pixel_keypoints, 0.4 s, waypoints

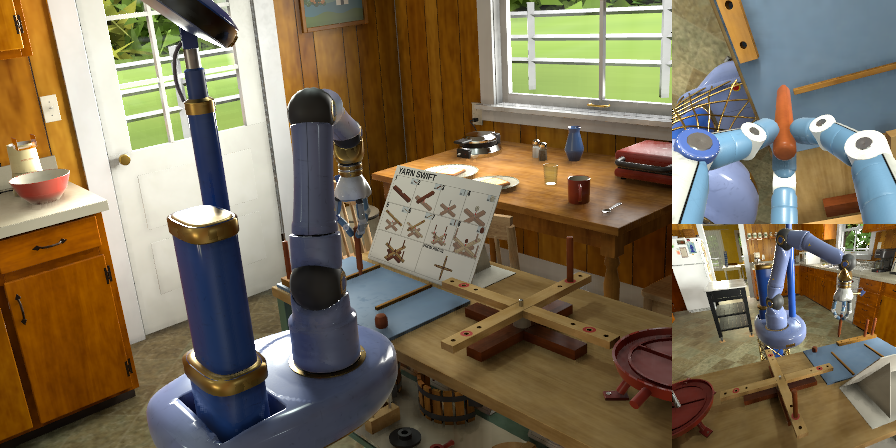R 52 18 1831, 10 94 32, 98 -4 -18, 9, tips 0 -13 146, 11 7 146, -10 6 146. Base. Camera 1617, -11 -94 -31

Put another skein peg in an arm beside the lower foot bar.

R566448449563521450575520450t500519489i475485482m525485481 B500500500
